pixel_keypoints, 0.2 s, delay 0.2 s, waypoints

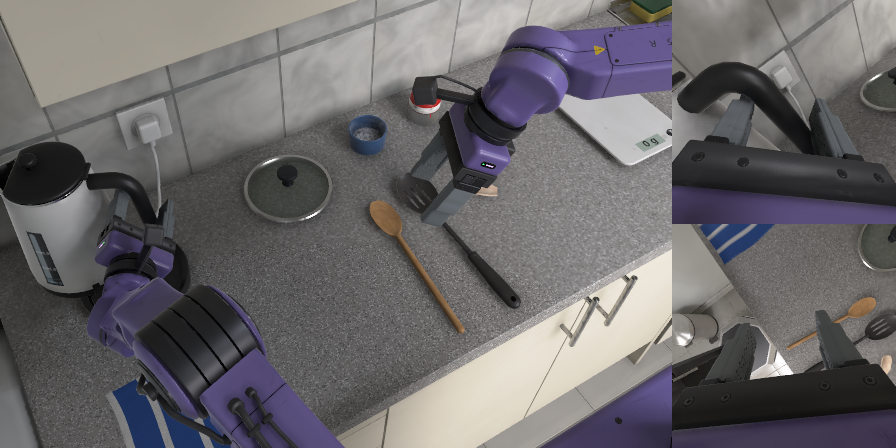R 118 -40 886, -44 59 68, -9 -78 62, 66. L -283 -34 1037, -6 -76 65, 76 39 52, 60. Camera 992, 0 -62 -79

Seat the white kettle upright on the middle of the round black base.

R649356499599490501587418497 L339548494362467494318439495
